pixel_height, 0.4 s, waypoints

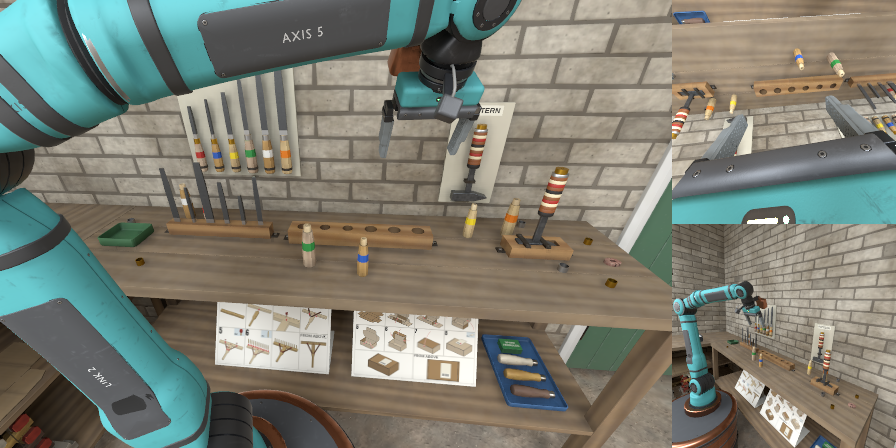R 138 139 503, -4 89 45, -100 0 -9, 110. Camera 507, -1 49 87, 100 1 0

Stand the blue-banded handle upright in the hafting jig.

R361145390547523499500
